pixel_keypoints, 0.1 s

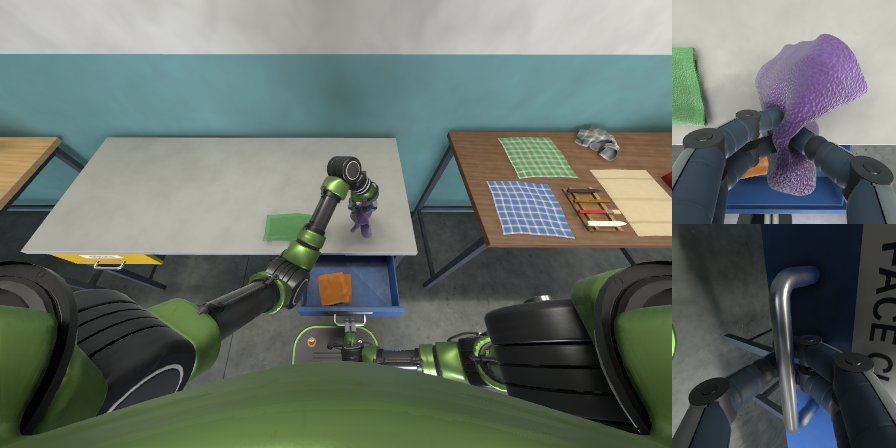R 54 395 900, 0 -35 94, 0 -94 -35, 0, tips 0 -1 143, 12 0 144, -12 0 144. L 92 -53 829, 0 42 91, 100 9 -4, 1, tips 0 10 143, 12 -9 146, -12 -8 146. Base. Head 0 60. Camera 1657, 0 -50 -87

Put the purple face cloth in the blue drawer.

R514684495512649496512643496t500525482i500481488m500481488 L525457488523483490520483489t500471482i500525486m500524487 B500500500
